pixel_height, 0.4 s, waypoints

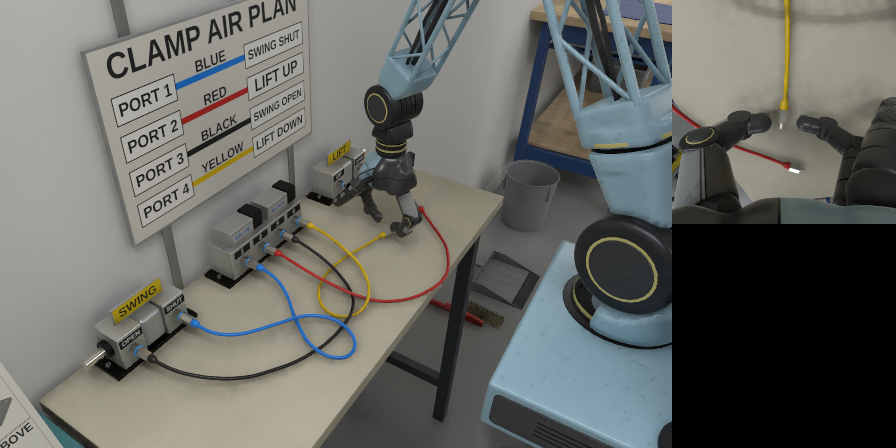R 108 696 966, 1 100 0, -64 0 77, 31, tips 0 -28 158, 30 123 159, 0 26 160, -30 125 157. Camera 726, 0 58 81, 100 0 0

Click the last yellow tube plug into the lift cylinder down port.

R384232007501502500501t500500500i500502498m500500500r500500500
